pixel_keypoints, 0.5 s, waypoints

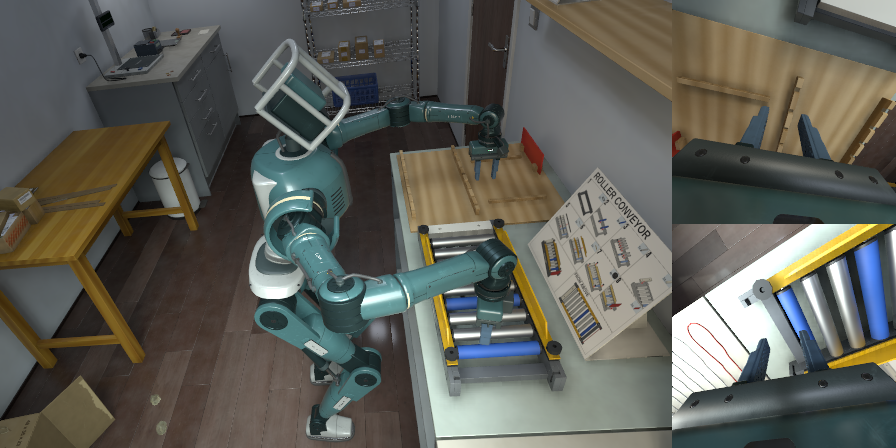R 323 230 979, 11 79 61, 26 -61 75, 42. L 491 -160 1484, 11 79 60, -99 8 7, 42. Base. Camera 972, -12 -79 -61

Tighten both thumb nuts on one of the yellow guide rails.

R714610506704683508707651503 L654386478645441467656430491
